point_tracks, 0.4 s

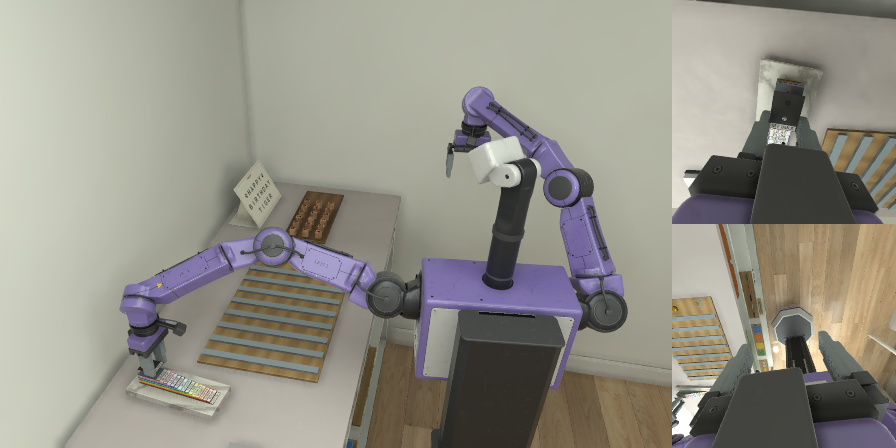R 377 -147 1601, -1 84 54, 100 6 -7, 94. L -459 356 1412, 0 85 53, 32 -51 80, 39. Base. Camera 1998, 1 -84 -54
0: (472.0, 132.9, 1.536)
1: (446.0, 170.7, 1.605)
2: (486.2, 172.8, 1.596)
10: (145.4, 328.2, 1.348)
11: (160.8, 355.3, 1.436)
12: (147.3, 371.9, 1.388)
base: (0.000, 0.000, 0.000)

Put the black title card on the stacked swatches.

0: (472.2, 132.9, 1.537)
1: (446.2, 170.7, 1.605)
2: (486.3, 172.8, 1.597)
10: (145.7, 328.6, 1.350)
11: (160.2, 356.5, 1.435)
12: (148.2, 371.3, 1.392)
